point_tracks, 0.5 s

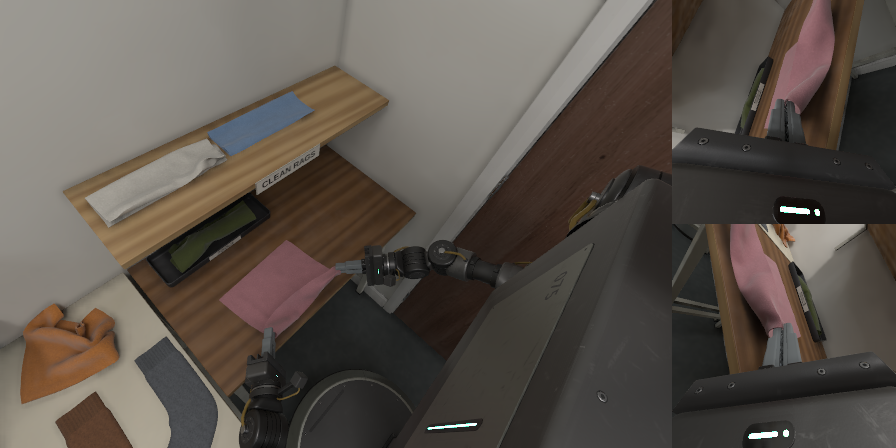R 11 124 901, -99 8 10, -12 -82 -56, 2. L -162 269 777, -10 -66 74, 26 70 66, 2. Camera 868, 13 -56 -82
0: (381.7, 264.1, 0.889)
1: (339.4, 269.9, 0.907)
2: (338.5, 264.2, 0.894)
10: (265.6, 384.3, 0.688)
11: (270.4, 335.3, 0.784)
12: (266.8, 331.0, 0.770)

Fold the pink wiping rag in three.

0: (387.6, 272.1, 0.892)
1: (345.5, 278.1, 0.911)
2: (344.6, 272.9, 0.900)
10: (273.5, 393.8, 0.690)
11: (277.5, 344.2, 0.787)
12: (274.2, 340.4, 0.774)
